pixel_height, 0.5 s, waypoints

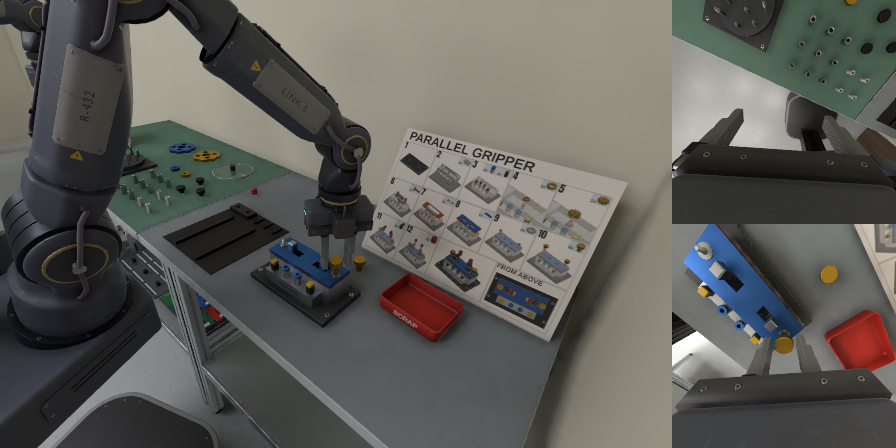R 14 393 500, -1 100 0, 97 1 24, 33. L -689 264 905, 0 100 0, 94 0 -35, 110. Base. Camera 494, 2 53 85, 100 -4 0

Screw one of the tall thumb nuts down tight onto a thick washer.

R335259100501370500500 L067116230 B500500500
